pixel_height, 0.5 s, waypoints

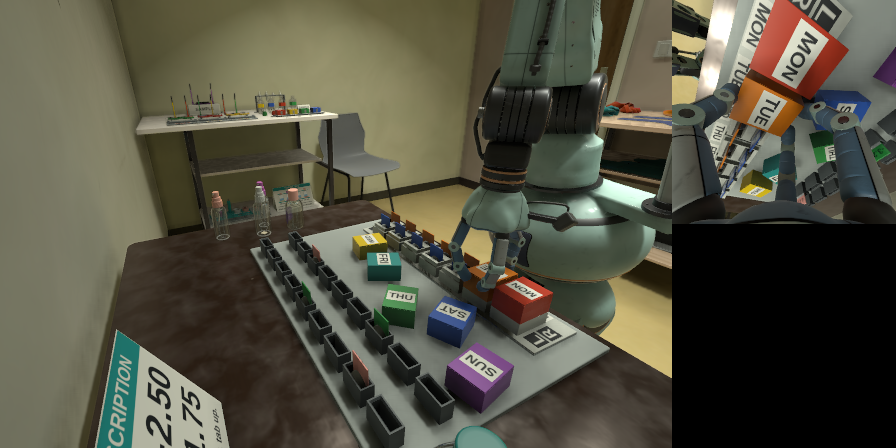R 232 306 478, -4 100 -2, -90 -5 -43, 55, tips 0 -59 147, 17 16 148, -17 16 148. Base. Camera 376, -1 40 92, 100 3 0

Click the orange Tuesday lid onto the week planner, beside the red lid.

R464253097500502499565t500477499i538517499m463517498 B500500500
